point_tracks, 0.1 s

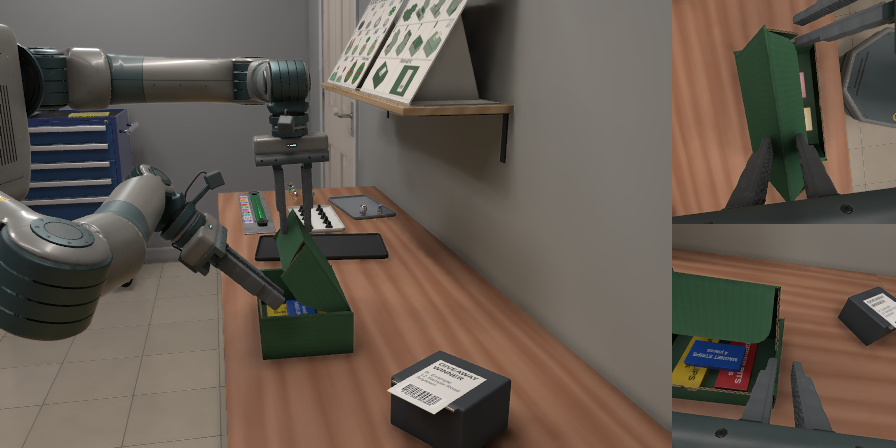R -99 117 1001, 73 63 28, 14 27 -95, 20. L -74 3 1139, 4 96 28, -99 9 -15, 32. Base. Camera 1298, -1 -96 -27
0: (215.3, 250.0, 0.967)
1: (272.8, 291.2, 1.020)
2: (273.9, 300.6, 0.982)
10: (290.7, 159.9, 1.105)
11: (280.6, 225.8, 1.135)
12: (309.0, 223.3, 1.142)
base: (0.000, 0.000, 0.000)

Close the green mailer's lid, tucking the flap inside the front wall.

0: (228.7, 246.5, 0.898)
1: (277.4, 301.8, 0.953)
2: (278.9, 312.1, 0.915)
10: (264.9, 175.5, 1.105)
11: (272.0, 240.6, 1.140)
12: (295.9, 233.2, 1.143)
